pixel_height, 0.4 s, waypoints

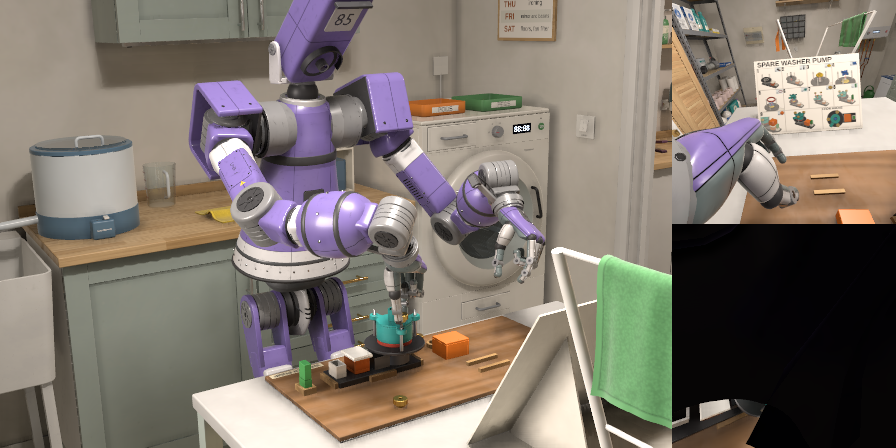R 103 528 1436, 0 100 0, 31 0 95, 11, tips 15 30 125, 15 66 125, 7 44 65, -10 42 58. L 329 502 1568, -34 88 -33, -71 0 71, 23, tips 15 -20 125, 15 -73 126, 7 -43 74, -10 -40 66. Base. Camera 665, -1 24 97, 100 3 0

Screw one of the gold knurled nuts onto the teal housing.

R400317127500500500489t501506499i501495499m500500501r500500501 L509273163500500500501t500500500i500500500m500500500r500500499
